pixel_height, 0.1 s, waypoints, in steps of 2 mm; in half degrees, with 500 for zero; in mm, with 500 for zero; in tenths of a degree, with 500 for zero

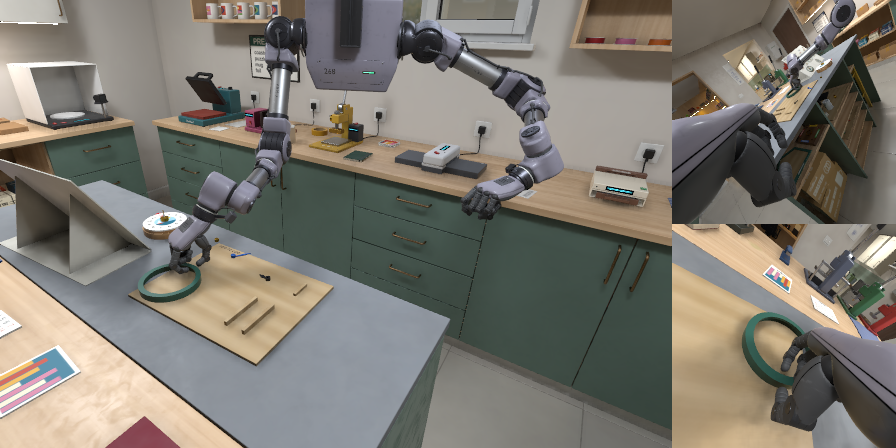R -364 558 812, 0 100 0, -76 0 -66, 12, tips 15 28 108, 23 65 110, 5 43 75, -11 40 66, -27 37 59. L 377 430 886, -32 94 -9, 91 34 26, 10, tips 15 -29 108, 22 -64 109, 5 -44 74, -11 -40 66, -27 -38 59. Base. Camera 1453, 1 46 89, 100 -2 0

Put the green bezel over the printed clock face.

R191268447500501500497t500505500i500497500m500500500r500500501l500500501 L473217512500500500499t500500500i500502499m500500500r500501500l500500500 B500500500
